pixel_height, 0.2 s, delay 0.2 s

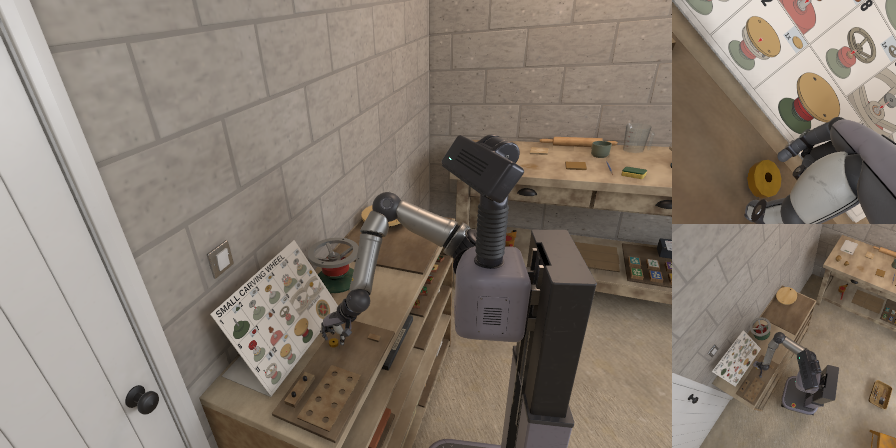R -110 941 989, 0 100 0, -89 0 46, 29, tips 13 10 105, 13 68 106, 5 36 63, -8 34 56. Base. Camera 976, -5 47 88, 99 11 0

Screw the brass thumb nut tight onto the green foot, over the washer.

R333340027500500500490t500506500i500491500m500500499r500500500 B500500500
